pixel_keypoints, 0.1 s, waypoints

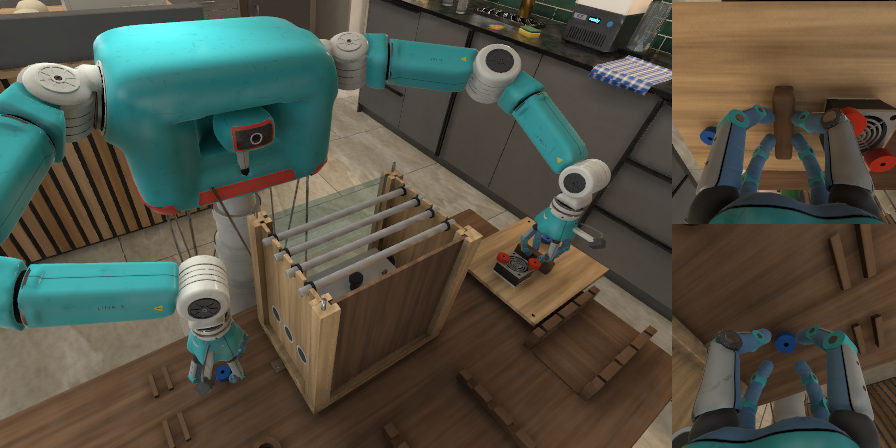R -198 248 659, -7 75 66, -76 -47 45, 42, tips 0 -28 123, 27 0 123, 0 28 123, -27 0 123. L 477 70 891, -7 75 66, -19 64 -75, 27, tips 0 19 121, 21 0 122, 0 -21 122, -20 0 122. Base. Camera 650, 7 -75 -66

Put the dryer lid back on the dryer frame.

R377652500399729498375692503t500500500i500500499m500501499r500500500 L728471480706538487703523476t500473481i461500470m500538470r537500471 B501500500
